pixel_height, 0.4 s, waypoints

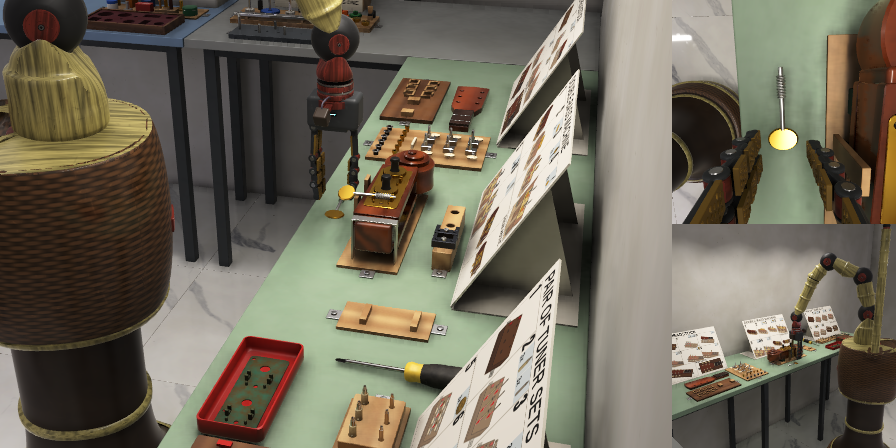R -4 720 1504, 0 100 0, 97 0 -24, 46. Camera 779, 0 47 88, 100 0 0

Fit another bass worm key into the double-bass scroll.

R334205019500499499500
